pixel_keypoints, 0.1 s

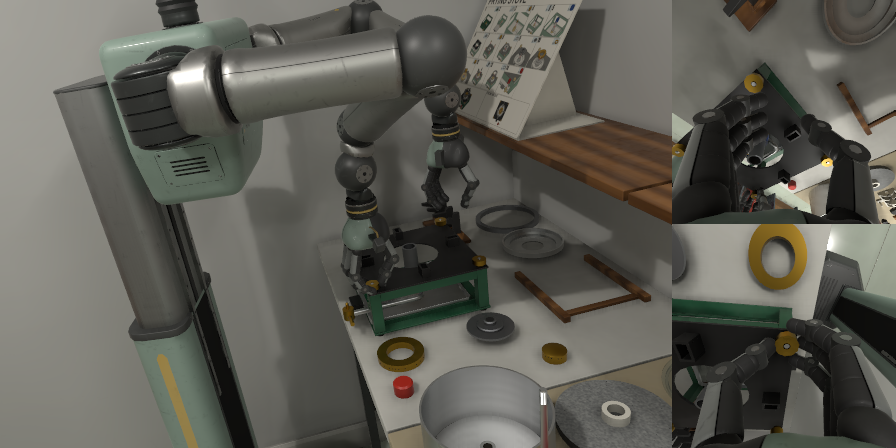R 74 114 1064, 16 91 38, -93 27 -24, 22, tips 0 -17 144, 23 12 145, 0 22 147, -23 11 144. L 265 -54 1225, 17 91 39, 82 8 -56, 37, tips 0 28 145, 23 -26 147, 0 -26 146, -23 -26 146. Base. Camera 1448, -17 -91 -38

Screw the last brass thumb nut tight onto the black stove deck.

R526503499543585492529586507t500509497i500501500m500488497r500500500 L610388500627464498602462501t500500499i500500500m500500500r500500500 B500500500
